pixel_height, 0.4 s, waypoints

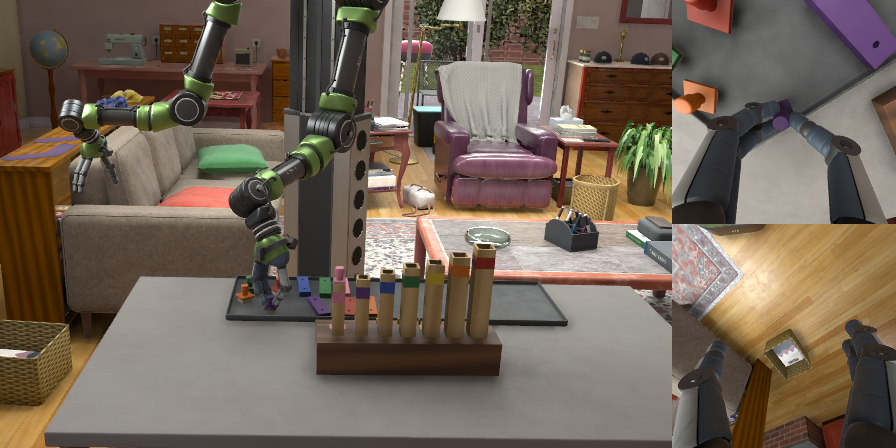R -730 608 2235, 0 100 0, -53 0 -85, 126, tips 0 -75 146, 12 74 147, -12 74 147. L -125 676 1541, 0 100 0, 75 0 -66, 9, tips 0 13 146, 12 -13 147, -12 -13 147. Base. Camera 722, 1 31 95, 100 -3 0

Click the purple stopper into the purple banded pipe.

R096183114500500500500 L282270124500497501491t500488495i500510496m500507497 B500500500
